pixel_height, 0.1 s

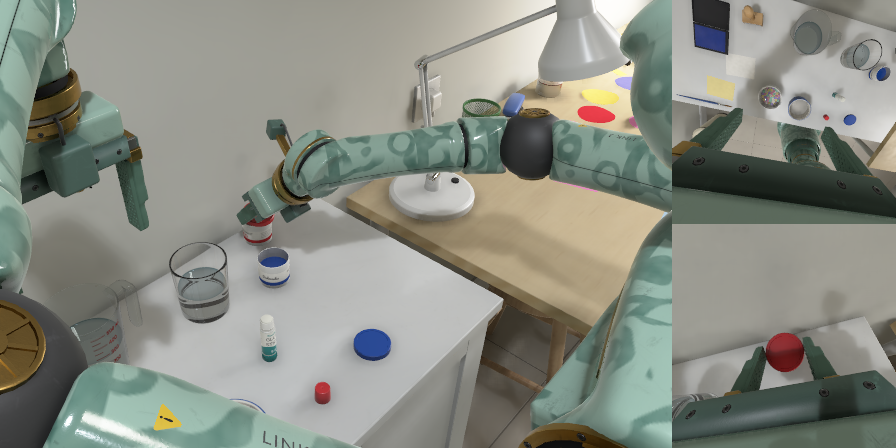R -121 609 844, -48 72 50, 71 -1 70, 52. L -222 351 431, 0 100 0, 68 0 73, 110. Camera 676, 0 60 80, 100 0 0

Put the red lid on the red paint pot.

R258209064500500500490 L076244325
